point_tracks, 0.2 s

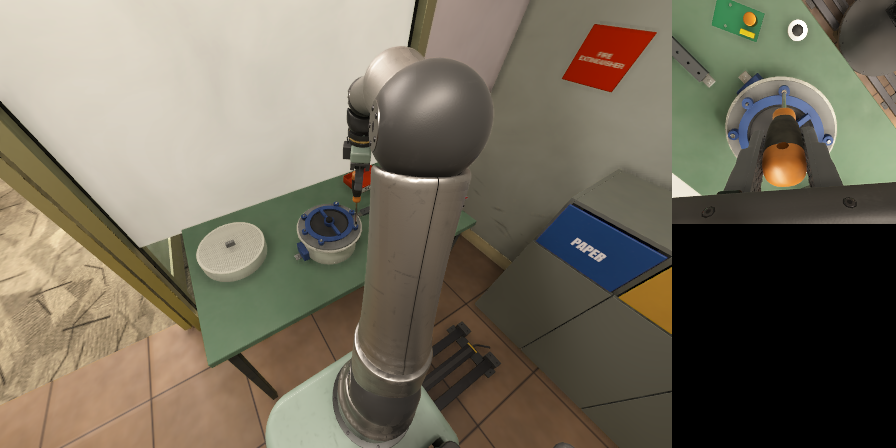R 63 -119 689, 0 69 73, -11 72 -68, 31. Base. Camera 723, 0 -68 -73
0: (360.8, 140.7, 0.601)
1: (358.1, 175.2, 0.706)
2: (357.3, 186.3, 0.671)
base: (0.000, 0.000, 0.000)

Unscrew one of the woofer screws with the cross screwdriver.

0: (360.6, 142.7, 0.605)
1: (359.7, 178.0, 0.706)
2: (355.3, 186.4, 0.679)
